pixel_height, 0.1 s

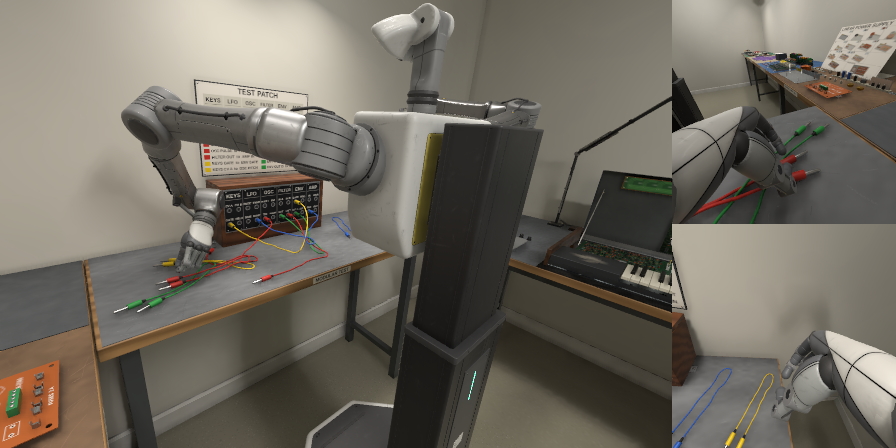R 251 117 1340, -25 97 -6, -22 0 98, 5, tips 17 35 122, 18 67 124, 7 46 80, -11 43 71. L -416 410 748, -41 84 -34, -56 6 83, 5, tips 17 -35 122, 18 -66 124, 7 -47 80, -11 -43 71. Base. Camera 451, 2 32 95, 100 -6 0

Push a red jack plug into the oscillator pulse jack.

R390154334500500500501t500500500i500500500m500501500r500501499 L174275018496501498501t500500500i500500500m500500500r500500500 B500500500
